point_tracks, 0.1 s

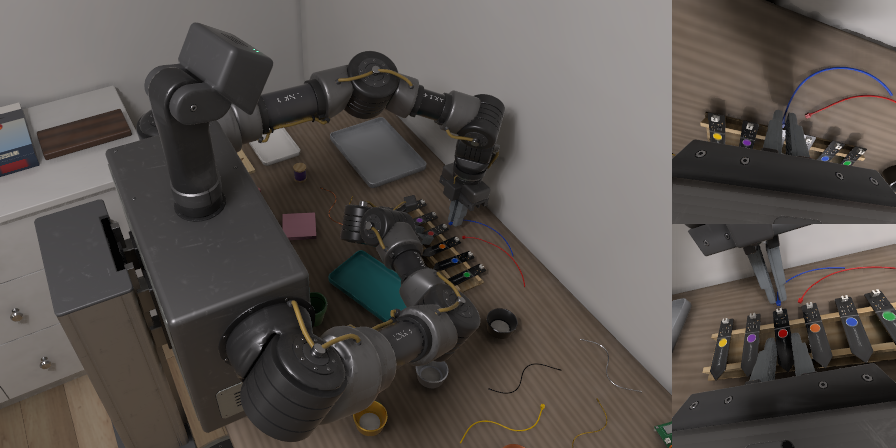R 193 25 1445, 70 11 71, 51 61 -61, 22. L 271 -13 1472, -8 74 67, 51 61 -61, 7. Base. Camera 1075, -1 -70 -71
0: (387.3, 228.4, 1.361)
1: (416.4, 228.4, 1.458)
2: (427.5, 240.0, 1.433)
10: (466.1, 175.7, 1.391)
11: (458.4, 220.9, 1.464)
12: (451.1, 213.7, 1.480)
base: (0.000, 0.000, 0.000)

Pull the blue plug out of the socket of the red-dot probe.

0: (387.7, 228.5, 1.361)
1: (417.8, 229.9, 1.456)
2: (426.5, 238.9, 1.437)
10: (466.1, 175.4, 1.392)
11: (457.5, 219.7, 1.466)
12: (452.0, 214.4, 1.479)
